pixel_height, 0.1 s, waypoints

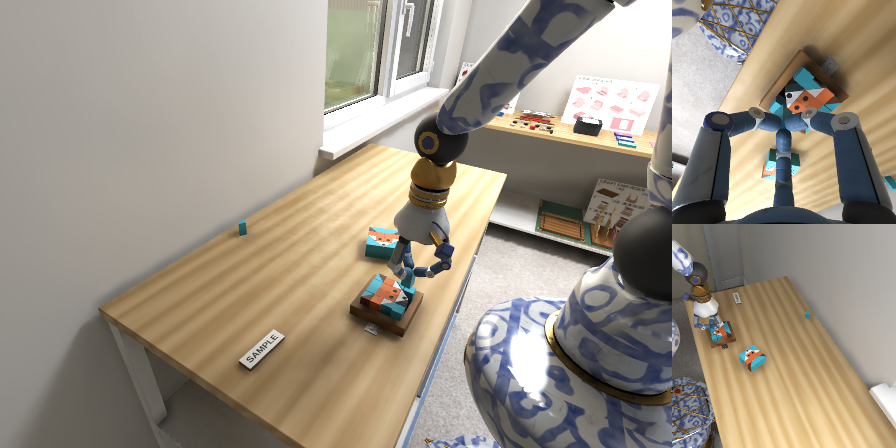R 157 401 493, -1 100 1, -93 -1 37, 7, tips 0 -12 132, 9 5 133, -11 6 133. Base. Camera 489, 3 52 85, 100 -5 0

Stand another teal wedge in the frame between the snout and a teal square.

R410285081499488500497t500500499i498499499m502499499 B500500500
